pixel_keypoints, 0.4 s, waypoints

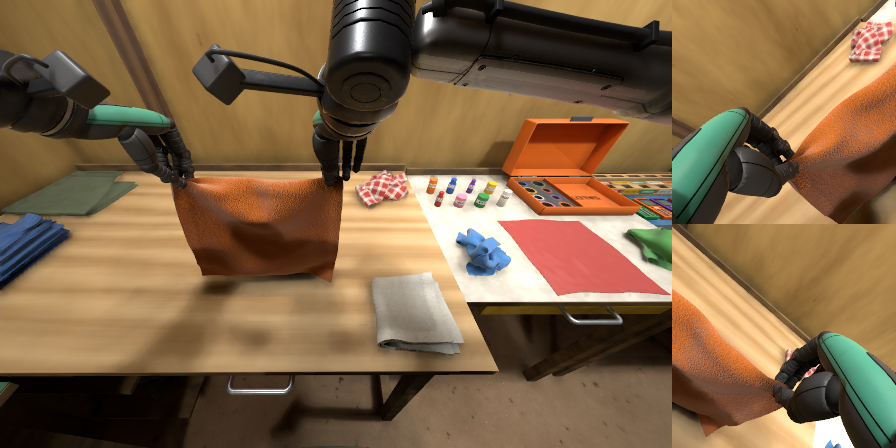R -10 -70 350, -2 63 77, -11 -77 63, 0, tips 16 45 122, 19 61 125, 4 60 125, -13 55 122, -28 57 109. L -251 -72 358, 3 64 77, -20 75 -63, 0, tips 19 -43 123, 21 -59 127, 3 -53 124, -13 -47 122, -28 -50 109. Base. Head 0 32. Camera 1263, 0 -75 -66

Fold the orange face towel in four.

R488275407489419441487410433t503525487i501481492m500492496r500500500l500500500 L256282387322425421331412423t501470484i499526489m501507496r500500500l500500500 B500500500 E500500
